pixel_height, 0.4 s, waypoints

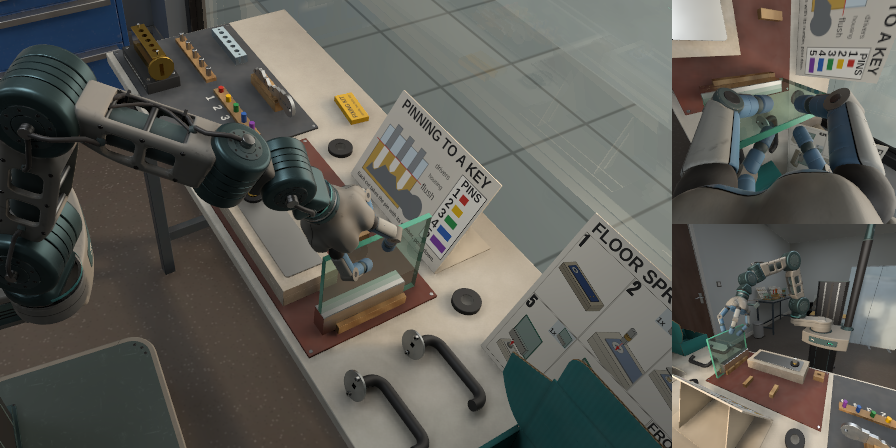R 104 801 691, 49 82 30, 86 -40 -31, 44, tips 0 -31 157, 31 0 158, 0 31 158, -31 0 158. Base. Camera 984, 5 74 67, 100 -7 0

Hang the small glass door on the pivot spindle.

R372247165500500500500t500499500i500500500m500500500r500500500
